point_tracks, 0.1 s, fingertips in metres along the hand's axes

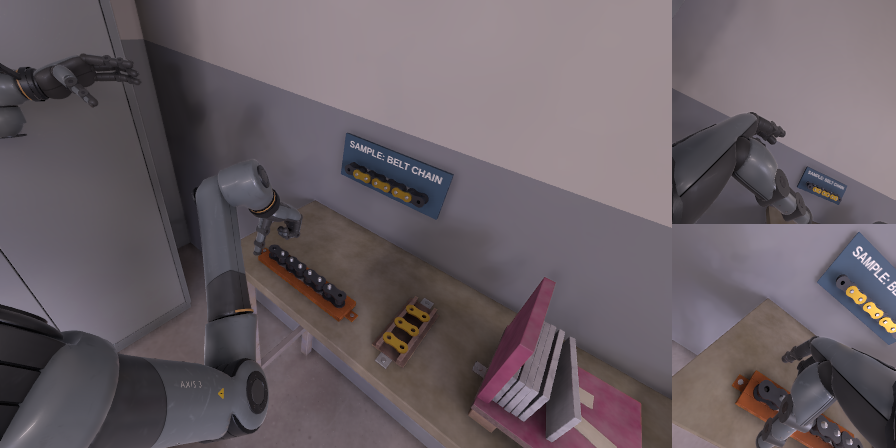R -141 40 753, -17 82 55, 65 -32 69, 70, tips 17 -12 122, 29 103 124, 6 44 76, -13 40 66. L -475 -296 653, 93 36 -1, -32 81 -49, 96, tips 17 13 122, 29 -106 123, 6 -107 125, -18 -107 121. Base. Camera 568, 10 -80 -60
0: (280.5, 196.9, 0.687)
1: (262.0, 246.5, 0.722)
2: (290.7, 233.2, 0.784)
3 thumb: (0.017, -0.012, 0.122)
4 index: (0.029, 0.103, 0.124)
5 middle: (0.006, 0.044, 0.076)
6 ring: (-0.013, 0.040, 0.066)
10: (57.5, 62.4, 0.654)
11: (90.7, 99.8, 0.625)
12: (127.8, 67.3, 0.681)
13 thumb: (0.017, 0.013, 0.122)
14 index: (0.029, -0.106, 0.123)
15 middle: (0.006, -0.107, 0.125)
16 ring: (-0.018, -0.107, 0.121)
base: (0.000, 0.000, 0.000)

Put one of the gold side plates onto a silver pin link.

0: (281.8, 197.6, 0.684)
1: (265.1, 246.5, 0.723)
2: (290.8, 234.3, 0.778)
3 thumb: (0.017, -0.001, 0.124)
4 index: (0.028, 0.099, 0.125)
5 middle: (0.006, 0.044, 0.075)
6 ring: (-0.013, 0.040, 0.065)
